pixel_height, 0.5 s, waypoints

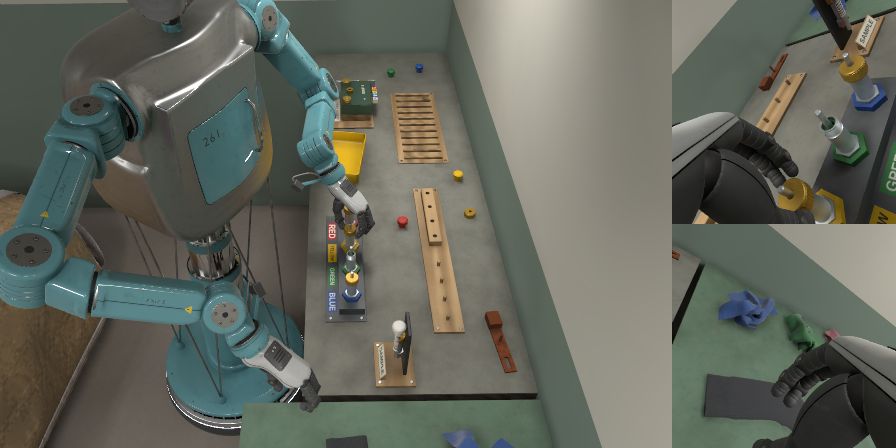R -85 937 525, 0 100 0, 87 0 -50, 42, tips 15 18 124, 24 75 126, 7 76 125. L 28 1045 1031, 0 100 -1, -86 0 50, 33, tips 15 -22 124, 24 -70 126, 6 -70 126. Base. Camera 1139, -1 71 71, 100 1 0

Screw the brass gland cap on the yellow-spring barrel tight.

R291392202500500500501t500500500m500500500 L349227093502415500499t500499500i500501500m500500500 B500500500
